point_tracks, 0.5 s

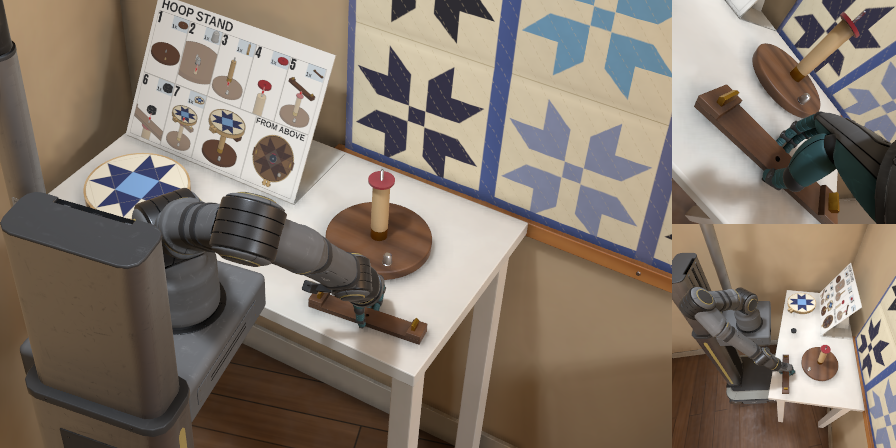R 55 157 1956, -1 75 66, 43 -60 68, 31, tips 13 17 104, 20 60 105, 5 60 105. Base. Camera 1425, 1 -75 -66
0: (368.7, 262.9, 1.877)
1: (360.5, 322.2, 1.939)
2: (372.4, 303.4, 1.973)
3: (0.013, 0.017, 0.104)
4: (0.020, 0.060, 0.105)
5: (0.005, 0.060, 0.105)
base: (0.000, 0.000, 0.000)

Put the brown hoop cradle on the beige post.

0: (371.2, 220.8, 1.830)
1: (364.5, 280.1, 1.897)
2: (373.4, 267.1, 1.921)
3: (0.015, 0.037, 0.099)
4: (0.019, 0.048, 0.102)
5: (0.005, 0.049, 0.101)
